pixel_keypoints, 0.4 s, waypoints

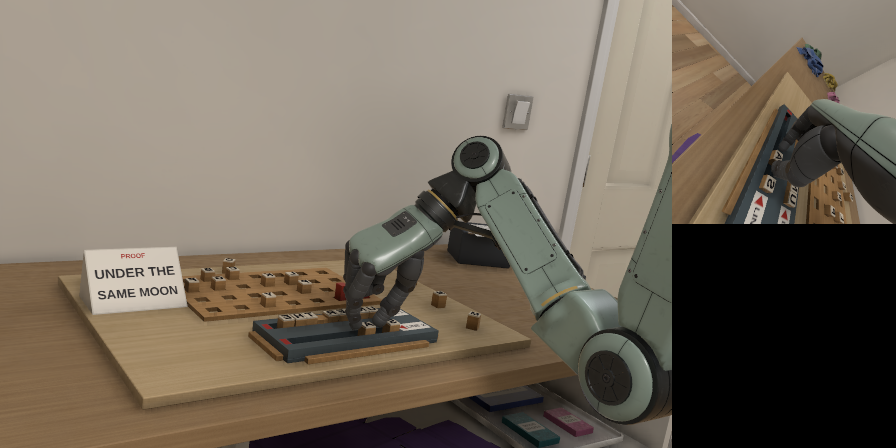R 46 131 1008, -25 87 42, -87 -1 -50, 9, tips 19 36 148, 21 76 150, 9 53 76, -14 51 67. Camera 398, 12 -97 -22

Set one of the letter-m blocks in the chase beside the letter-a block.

R567486535561598528538596534t500495500i500505500m499499511r500498511
